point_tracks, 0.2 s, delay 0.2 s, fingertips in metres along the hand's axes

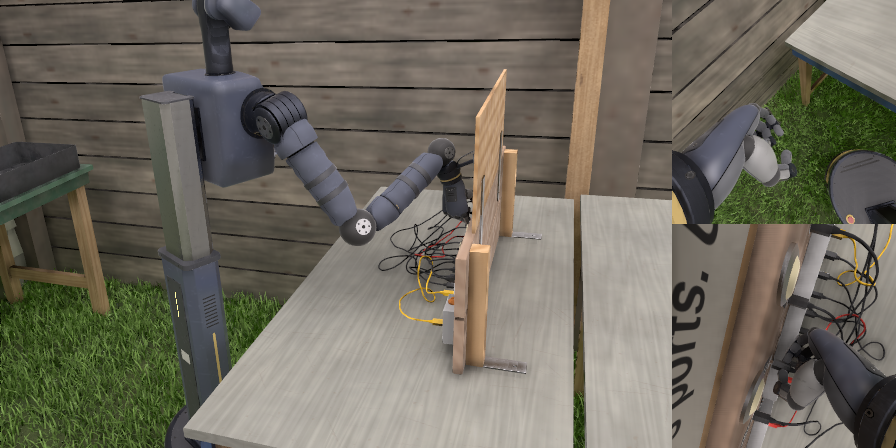R 393 -24 1767, 65 36 67, -23 93 -28, 2, tips 18 34 106, 19 57 107, 7 45 62, -10 43 56, -22 42 51. L -250 -220 2238, 7 100 -5, -67 1 -74, 14, tips 17 -27 106, 17 -67 107, 7 -43 74, -10 -40 66, -21 -39 60. Base. Camera 828, -5 -92 -38
0: (453.3, 197.8, 1.687)
1: (476.6, 210.8, 1.771)
2: (475.2, 218.2, 1.764)
3 thumb: (0.018, 0.034, 0.106)
4 index: (0.019, 0.057, 0.107)
5 middle: (0.007, 0.045, 0.062)
6 ring: (-0.010, 0.043, 0.056)
7 little: (-0.022, 0.042, 0.051)
10: (262.1, 127.0, 2.244)
11: (260.5, 160.4, 2.226)
12: (267.7, 161.0, 2.251)
13 thumb: (0.017, -0.027, 0.106)
14 index: (0.017, -0.067, 0.107)
15 middle: (0.007, -0.043, 0.074)
16 ring: (-0.010, -0.040, 0.066)
17 little: (-0.021, -0.039, 0.060)
base: (0.000, 0.000, 0.000)

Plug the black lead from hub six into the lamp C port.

0: (458.8, 197.5, 1.684)
1: (481.9, 210.8, 1.767)
2: (480.7, 217.5, 1.761)
3 thumb: (0.022, 0.056, 0.093)
4 index: (0.022, 0.039, 0.095)
5 middle: (0.007, 0.044, 0.062)
6 ring: (-0.010, 0.044, 0.055)
10: (262.4, 127.0, 2.243)
11: (260.8, 160.4, 2.225)
12: (268.1, 161.0, 2.250)
15 middle: (0.007, -0.044, 0.074)
17 little: (-0.021, -0.040, 0.059)
